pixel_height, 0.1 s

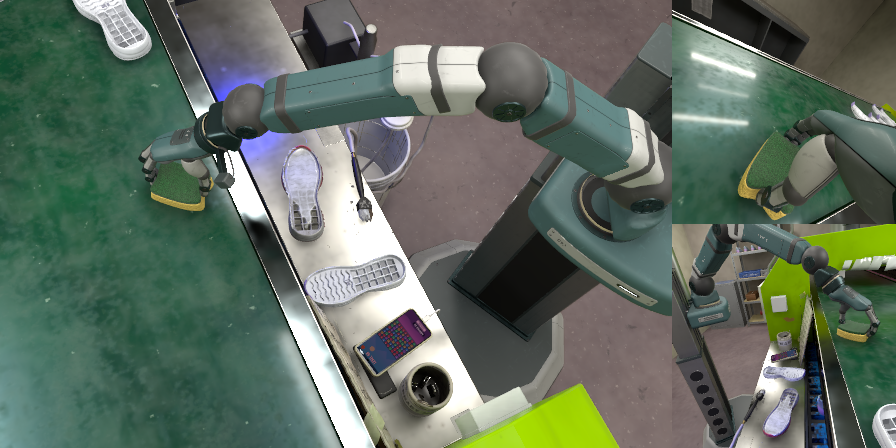R -160 1024 527, -3 99 -14, -97 0 25, 69, tips 15 3 124, 21 85 126, 5 87 125. Camera 1356, 9 91 41, 99 -10 0

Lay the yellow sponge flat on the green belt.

R177182330500501500485t500507500i500496500m500497500
